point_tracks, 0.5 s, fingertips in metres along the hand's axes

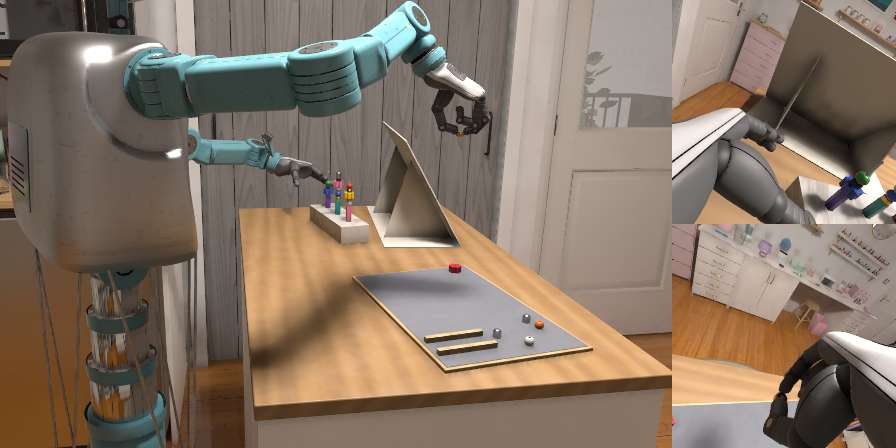R 231 -161 1148, 4 91 42, 95 10 -29, 2, tips 18 33 107, 19 57 109, 7 44 66. L -63 -115 1791, 47 58 -67, -82 2 -57, 96, tips 15 12 123, 21 -106 124, 4 -106 125. Base. Camera 463, 2 -96 -27
0: (463.3, 70.0, 1.098)
1: (454.0, 135.3, 1.151)
2: (466.1, 136.0, 1.145)
3 thumb: (0.018, 0.033, 0.107)
4 index: (0.019, 0.057, 0.109)
5 middle: (0.007, 0.044, 0.066)
10: (295.3, 161.7, 1.871)
11: (296.0, 182.6, 1.758)
12: (329.9, 183.4, 1.825)
13 thumb: (0.015, 0.012, 0.123)
14 index: (0.021, -0.106, 0.124)
15 middle: (0.004, -0.106, 0.125)
base: (0.000, 0.000, 0.000)

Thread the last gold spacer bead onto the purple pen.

0: (428.7, 65.0, 1.204)
1: (419.5, 125.1, 1.255)
2: (429.4, 125.3, 1.255)
3 thumb: (0.018, 0.035, 0.105)
4 index: (0.019, 0.054, 0.107)
5 middle: (0.007, 0.044, 0.068)
10: (295.3, 161.8, 1.872)
11: (296.0, 182.8, 1.759)
12: (329.9, 183.6, 1.825)
